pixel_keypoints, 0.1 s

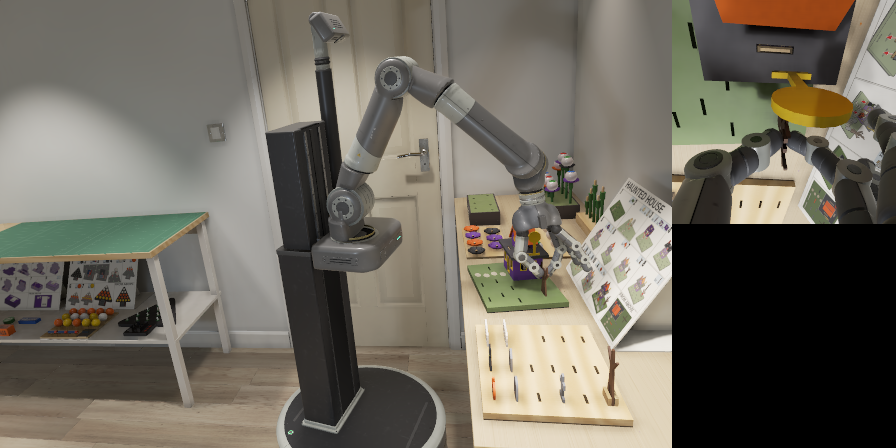R 531 114 1264, 23 96 18, 97 -21 -12, 2, tips 0 -13 175, 30 95 176, 0 12 178, -30 95 176. Base. Camera 649, -12 -94 -31

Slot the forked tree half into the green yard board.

R698493499699562499710559498t500495500i500507496m500504500r500507496 B500500500
